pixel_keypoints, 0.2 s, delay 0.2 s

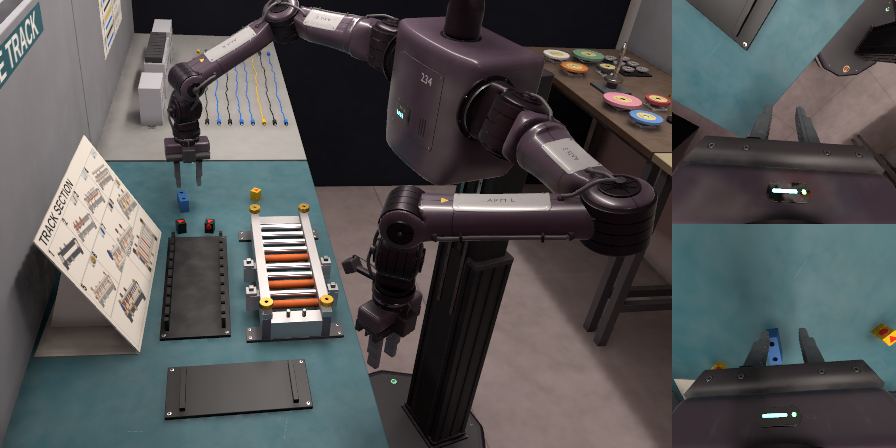R -393 -114 1690, -8 84 53, 95 -10 31, 42. L 79 223 1085, -9 84 53, 71 -32 63, 33. Base. Camera 898, 8 -84 -53

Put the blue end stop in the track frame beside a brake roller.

R352374502341435502364434502 L554608502555680502535700502 B501510529
